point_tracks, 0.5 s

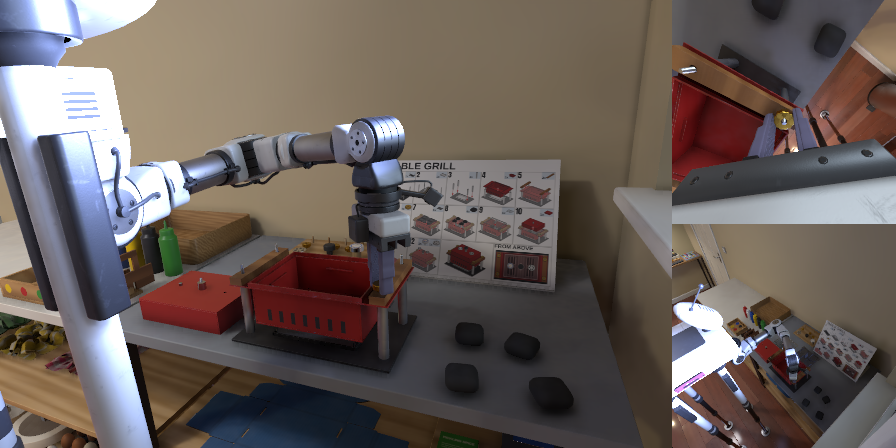R 72 93 668, 6 96 28, 34 24 -91, 25. Base. Camera 423, -6 -96 -28
0: (377.6, 208.3, 0.634)
1: (374.3, 276.2, 0.688)
2: (386.7, 286.6, 0.647)
base: (0.000, 0.000, 0.000)

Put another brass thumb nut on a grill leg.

0: (375.4, 198.4, 0.633)
1: (370.3, 266.0, 0.692)
2: (386.8, 278.5, 0.640)
